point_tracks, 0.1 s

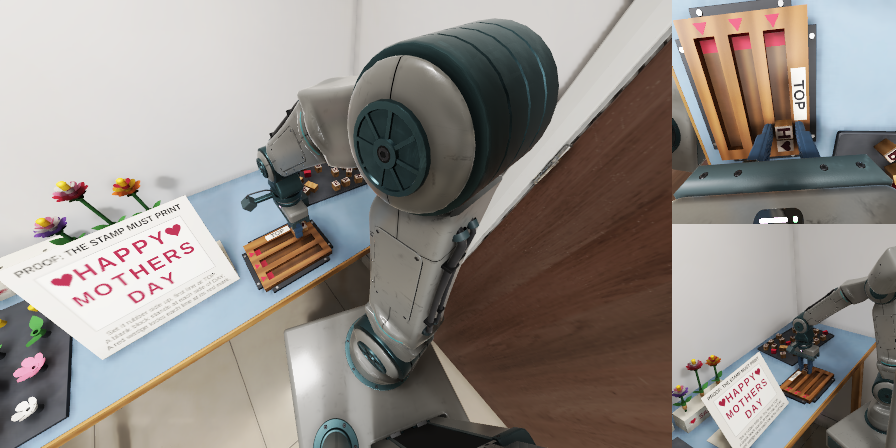R -113 13 621, 0 62 79, -56 -65 51, 32. Camera 530, 0 -62 -79
0: (287.1, 196.8, 0.527)
1: (298.7, 233.9, 0.608)
2: (290.0, 221.5, 0.634)

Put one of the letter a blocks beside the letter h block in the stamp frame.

0: (286.7, 193.2, 0.519)
1: (299.1, 232.0, 0.598)
2: (289.3, 218.1, 0.628)
